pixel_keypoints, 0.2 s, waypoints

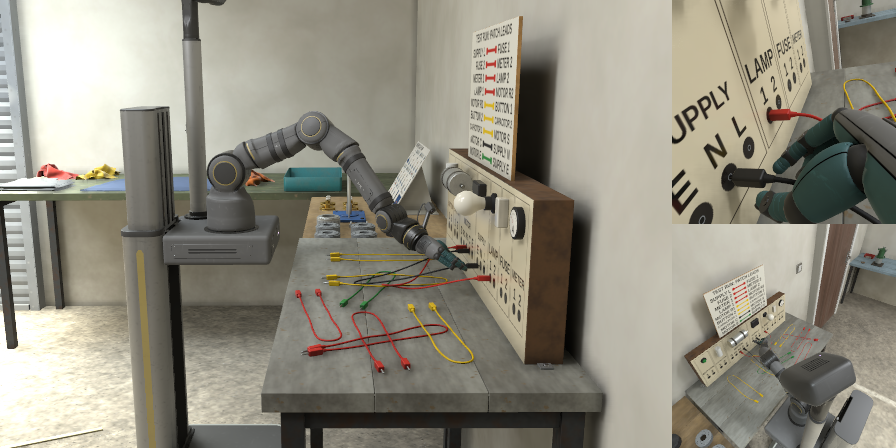R 295 97 1588, 85 53 4, -8 21 -97, 9, tips 12 24 104, 13 56 106, 5 36 61. Base. Camera 499, 0 -98 -21

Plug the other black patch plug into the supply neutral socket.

R581520500623558502625564498t500500500i500498500m500501501 B500500500
